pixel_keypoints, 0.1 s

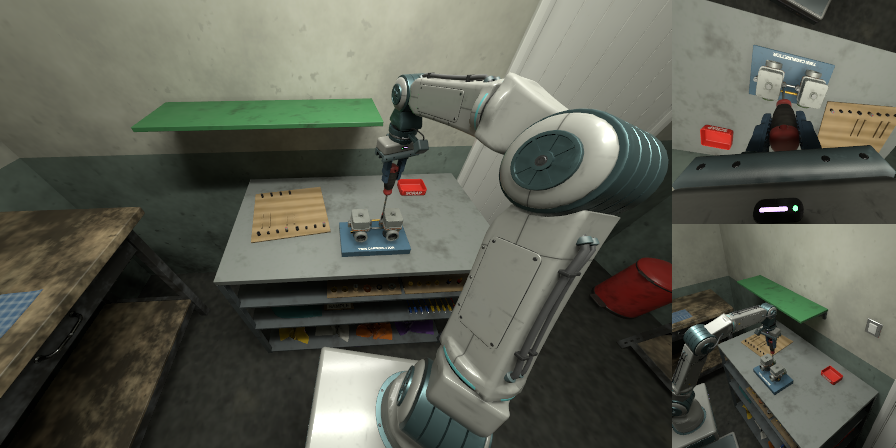R 162 -138 656, -2 66 75, -93 26 -25, 31. Camera 671, 0 -69 -72

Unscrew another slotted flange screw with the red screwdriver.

R562371499560429486546427512
